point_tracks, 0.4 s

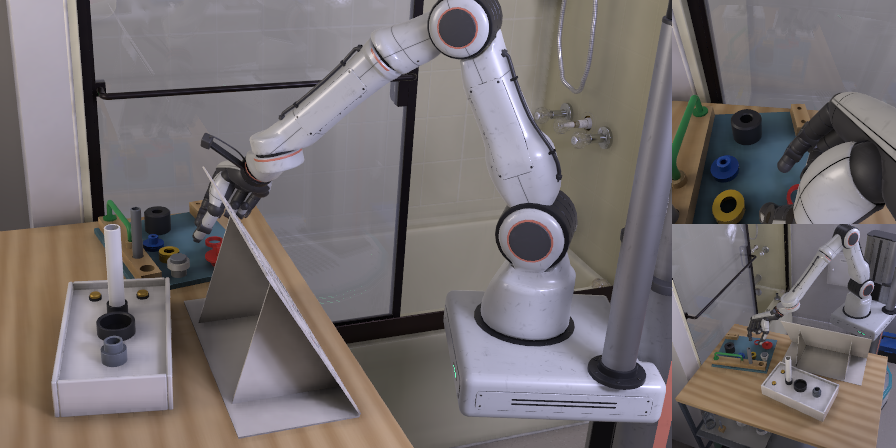R -267 3 1903, -53 78 33, -7 -42 90, 24, tips 21 35 177, 22 98 178, 9 61 105, -14 57 93, -31 56 84. Base. Camera 886, 4 -91 -42
0: (229.9, 175.9, 1.864)
1: (199.4, 229.1, 1.883)
2: (200.6, 219.8, 1.923)
3: (0.021, 0.035, 0.177)
4: (0.022, 0.098, 0.178)
5: (0.009, 0.061, 0.105)
6: (-0.014, 0.057, 0.093)
7: (-0.031, 0.056, 0.084)
base: (0.000, 0.000, 0.000)

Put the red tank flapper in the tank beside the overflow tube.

0: (241.9, 172.6, 1.837)
1: (210.6, 226.3, 1.858)
2: (212.1, 217.0, 1.897)
5: (0.009, 0.062, 0.105)
7: (-0.030, 0.056, 0.084)
